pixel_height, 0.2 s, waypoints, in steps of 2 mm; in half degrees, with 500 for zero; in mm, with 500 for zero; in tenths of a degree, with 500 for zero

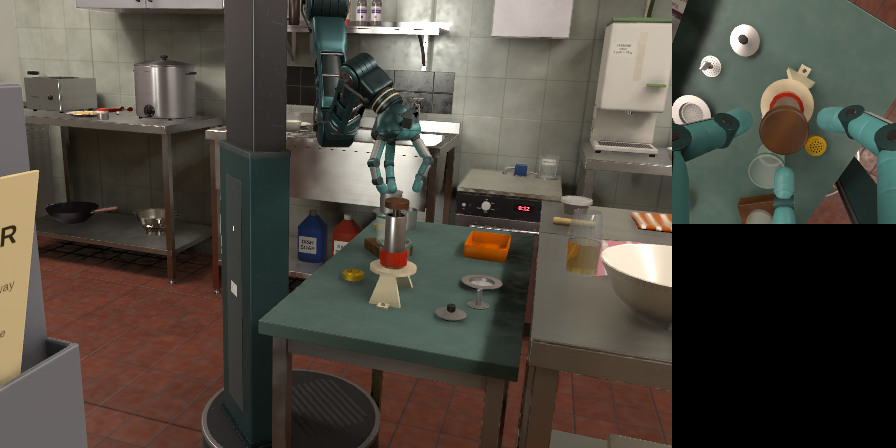R 131 245 1196, 7 98 -21, -93 14 34, 61, tips 0 -38 152, 34 20 152, -34 20 152. Base. Camera 1278, 1 26 96, 100 -3 0

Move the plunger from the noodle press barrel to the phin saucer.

R397188514499500500505t500497500i502501501m498501501 B500500501
